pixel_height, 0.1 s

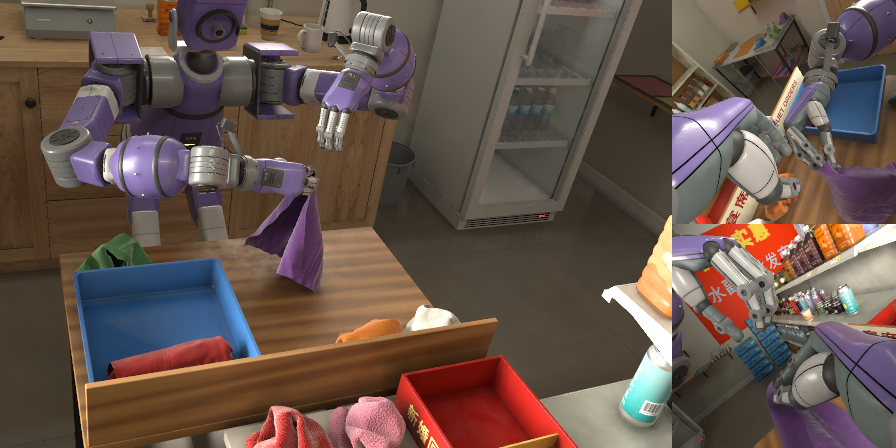R 41 644 1238, 43 37 82, 90 -12 -42, 0, tips 14 42 125, 20 51 126, 4 51 126, -12 47 122. L 79 565 1242, 0 100 0, 38 0 92, 28, tips 15 -25 124, 21 -68 125, 4 -68 125, -13 -68 121. Base. Camera 927, 8 52 85, 99 -16 0

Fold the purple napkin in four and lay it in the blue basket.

R305172283t504520492i499488495m500495497r500500500 L330138363500500500501t500501500i500500500m500500500r500499500 B500500500
